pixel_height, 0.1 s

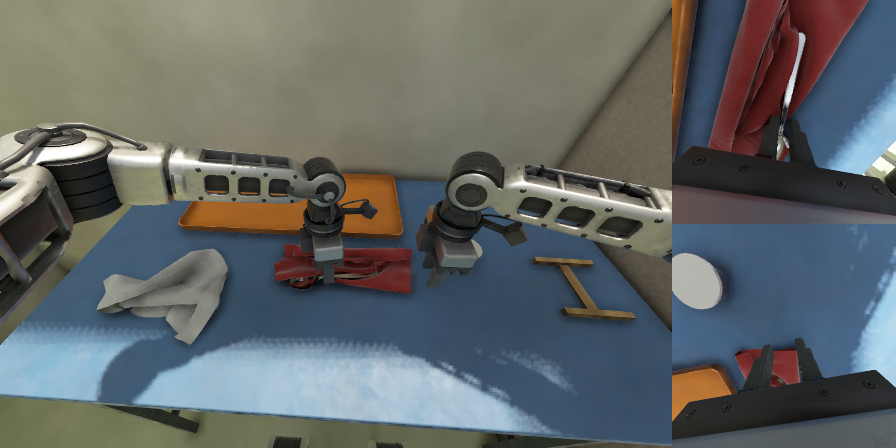R 180 404 272, 0 100 0, -6 0 -100, 32. L -17 435 292, 2 99 -12, 15 -12 -98, 15. Base. Camera 465, 0 71 70, 100 0 0

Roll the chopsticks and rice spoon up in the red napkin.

R430271061 L327275020500500500500 B500500500
